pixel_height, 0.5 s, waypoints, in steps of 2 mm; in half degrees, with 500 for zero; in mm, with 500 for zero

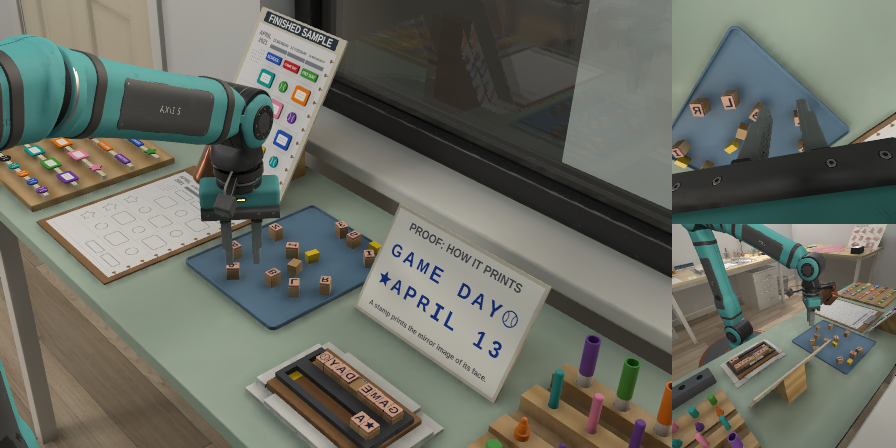R -125 723 1076, 0 100 -1, -99 0 -11, 29. Camera 1536, 1 53 85, 100 -2 0

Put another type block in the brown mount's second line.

R231251397501508501500
